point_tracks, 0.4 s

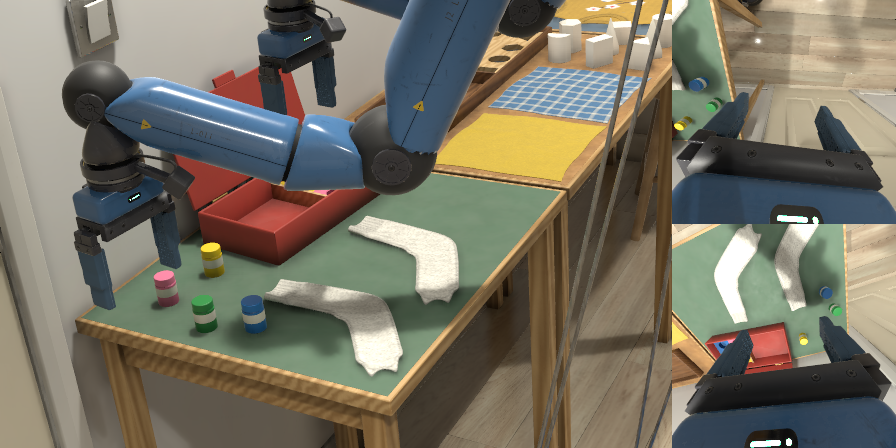R -46 -158 1559, 11 89 45, -62 42 -67, 94. L -230 61 1298, 11 88 45, -62 42 -67, 94. Base. Camera 853, -11 -88 -45
0: (291.1, 26.3, 1.504)
1: (327.3, 95.5, 1.597)
2: (275.2, 124.1, 1.521)
10: (116.0, 181.9, 1.244)
11: (99.0, 298.0, 1.260)
12: (171.3, 253.9, 1.336)
base: (0.000, 0.000, 0.000)

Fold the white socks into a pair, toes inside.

0: (290.5, 26.8, 1.504)
1: (326.7, 96.0, 1.596)
2: (274.6, 124.7, 1.520)
10: (115.4, 182.7, 1.243)
11: (98.4, 298.8, 1.259)
12: (170.8, 254.6, 1.336)
base: (0.029, -0.029, 0.082)
